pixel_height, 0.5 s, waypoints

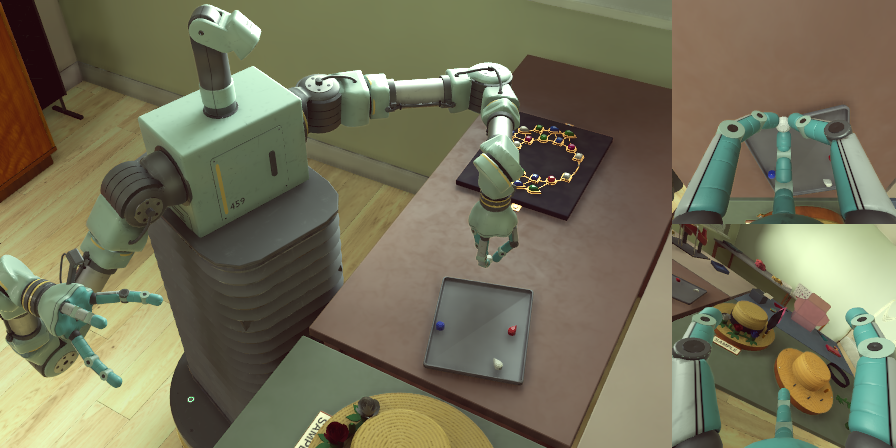R -388 929 765, 90 7 -44, -44 -5 -90, 142, tips 0 -82 147, 71 41 147, -71 41 147. L 254 1156 1124, 0 100 0, 100 0 -1, 13, tips 0 14 146, 13 -7 146, -13 -7 146. Base. Camera 1222, -4 68 73, 100 6 0

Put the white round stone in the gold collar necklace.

R123333293 L500194065501500500487t500494497i493504496m507504496 B500500500
